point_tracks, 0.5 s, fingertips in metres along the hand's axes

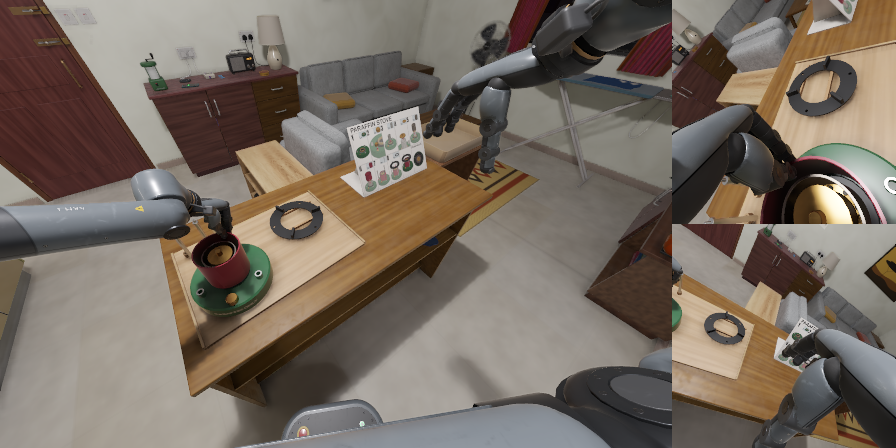R 195 -126 357, 0 68 73, -36 -68 63, 96, tips 17 -13 122, 29 106 123, 6 107 125, -18 107 121. L -315 21 637, 1 77 64, -11 64 -76, 0, tips 17 -38 123, 24 -50 125, 6 -49 124, -14 -43 56. Camera 660, 0 -68 -73
0: (497.5, 50.4, 0.269)
1: (486.2, 162.8, 0.320)
2: (433.9, 129.0, 0.394)
3 thumb: (0.017, -0.013, 0.122)
4 index: (0.029, 0.106, 0.123)
5 middle: (0.006, 0.107, 0.125)
6 ring: (-0.018, 0.107, 0.121)
10: (208.8, 194.7, 0.561)
11: (222.6, 232.8, 0.630)
12: (226.0, 228.2, 0.645)
13 thumb: (0.017, -0.038, 0.123)
14 index: (0.024, -0.050, 0.125)
15 middle: (0.006, -0.049, 0.124)
16 ring: (-0.014, -0.043, 0.056)

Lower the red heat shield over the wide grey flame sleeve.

0: (497.5, 50.4, 0.269)
1: (486.2, 162.9, 0.320)
2: (433.9, 129.1, 0.394)
10: (209.3, 196.6, 0.563)
11: (223.0, 234.4, 0.633)
12: (226.4, 229.7, 0.648)
13 thumb: (0.023, -0.074, 0.103)
14 index: (0.022, -0.030, 0.115)
15 middle: (0.006, -0.034, 0.114)
16 ring: (-0.013, -0.043, 0.056)
